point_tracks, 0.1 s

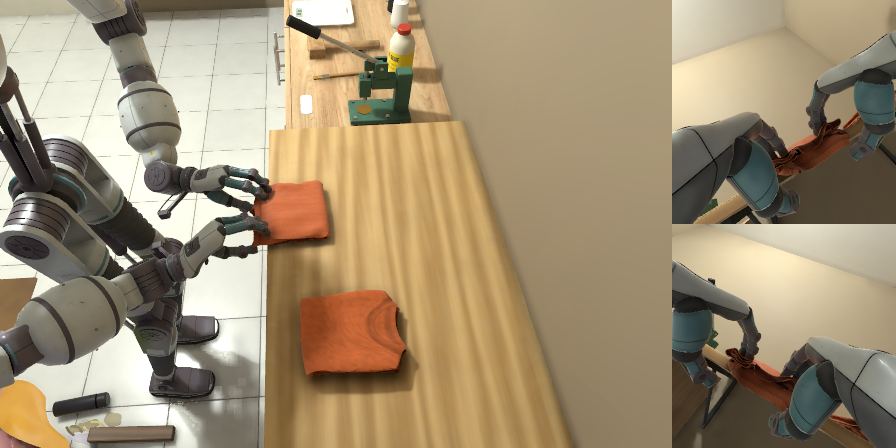R -186 34 1141, 84 2 54, 41 -68 -61, 55, tips 21 21 153, 30 96 155, 6 97 154. L -193 -58 1212, 88 42 24, -43 45 79, 57, tips 21 -20 153, 30 -96 155, 6 -97 154. Base. Camera 922, 0 -60 -80
0: (203.0, 237.5, 1.076)
1: (249.3, 248.3, 1.163)
2: (259.4, 226.7, 1.118)
3: (0.021, 0.021, 0.153)
4: (0.030, 0.096, 0.155)
5: (0.006, 0.097, 0.154)
10: (210.2, 177.8, 1.183)
11: (251.5, 206.7, 1.243)
12: (261.1, 191.6, 1.182)
13: (0.021, -0.020, 0.153)
14: (0.030, -0.096, 0.155)
15: (0.006, -0.097, 0.154)
base: (0.000, 0.000, 0.000)

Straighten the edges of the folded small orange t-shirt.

0: (203.5, 238.3, 1.079)
1: (251.4, 247.1, 1.161)
2: (259.3, 227.4, 1.120)
3: (0.022, 0.024, 0.153)
4: (0.030, 0.091, 0.154)
5: (0.006, 0.092, 0.154)
10: (210.5, 178.9, 1.185)
11: (253.4, 205.9, 1.238)
12: (260.8, 192.0, 1.183)
13: (0.022, -0.023, 0.153)
14: (0.030, -0.092, 0.154)
15: (0.006, -0.092, 0.154)
